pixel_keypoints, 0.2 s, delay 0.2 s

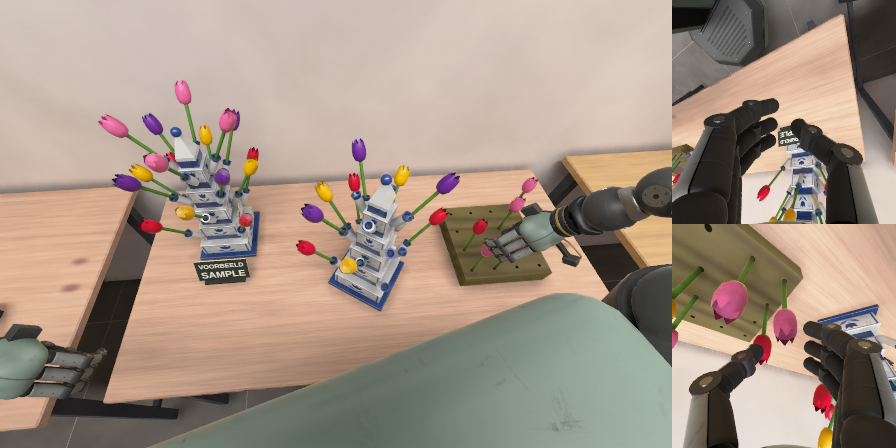R 405 40 718, -29 28 92, -71 58 -40, 44, tips 0 -32 145, 23 29 147, 0 30 147, -23 29 147. L -441 240 510, 20 40 89, -89 -31 34, 14, tips 0 16 145, 23 -15 146, 0 -15 147, -23 -15 147. Base. Head -19 55. Camera 831, 0 -57 -82

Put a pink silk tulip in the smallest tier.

R698519553663523546650549544t500500499i500500500m500500500r500500500 L163706500241696502254712498t500500500i500500500m500499500r500500500 B500500500
